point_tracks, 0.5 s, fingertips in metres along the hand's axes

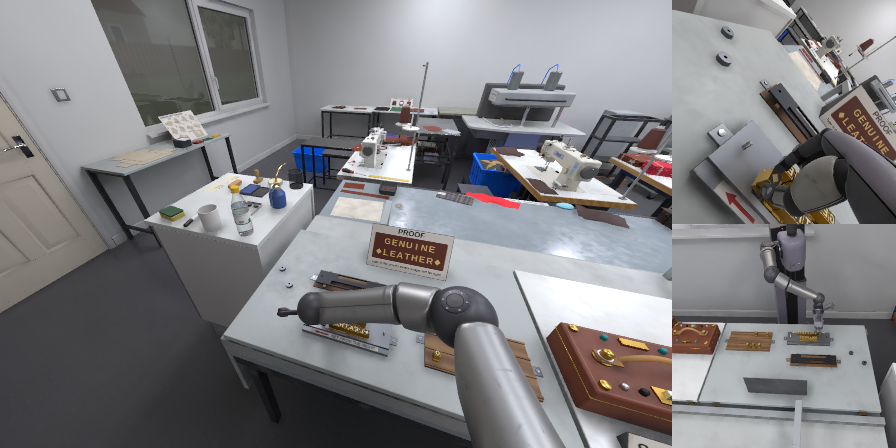R -33 276 698, 0 82 57, 30 -54 79, 5, tips 14 26 105, 14 50 106, 6 38 53, -9 36 47. Base. Camera 672, 0 -82 -57
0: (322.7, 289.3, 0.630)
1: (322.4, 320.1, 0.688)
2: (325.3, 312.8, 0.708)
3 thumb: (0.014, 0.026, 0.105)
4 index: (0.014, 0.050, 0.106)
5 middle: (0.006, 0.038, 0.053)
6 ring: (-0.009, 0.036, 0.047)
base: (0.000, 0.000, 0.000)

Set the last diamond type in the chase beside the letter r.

0: (325.5, 290.8, 0.627)
1: (325.2, 320.6, 0.688)
2: (327.5, 314.7, 0.703)
3 thumb: (0.015, 0.036, 0.102)
4 index: (0.014, 0.042, 0.103)
